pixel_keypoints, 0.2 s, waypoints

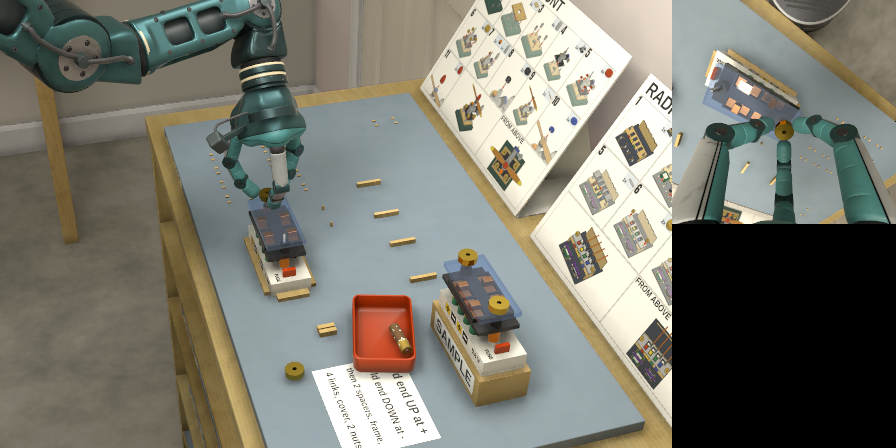R -91 -46 1375, -2 80 61, -35 -58 74, 25, tips 0 -22 152, 18 10 152, -17 10 151. Base. Camera 1737, 2 -80 -61

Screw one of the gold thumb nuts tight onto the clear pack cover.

R430335500445460503419437497t500499500i501501500m499501500 B500500500
